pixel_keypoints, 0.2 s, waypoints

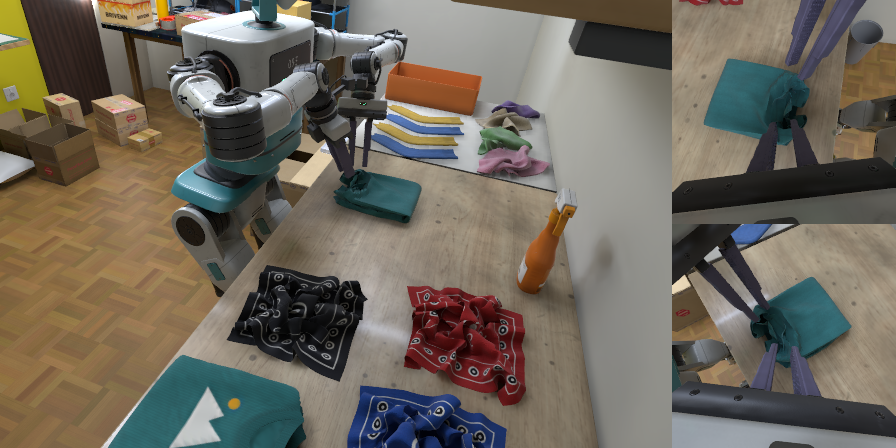R 24 -137 1078, 30 62 72, 51 54 -67, 24. L 61 -168 1178, -6 99 12, -100 -5 -7, 24. Base. Camera 1466, 9 -81 -58

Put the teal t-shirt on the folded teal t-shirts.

R499357498509408496516421494 L525331496514397497530398497 B500500500
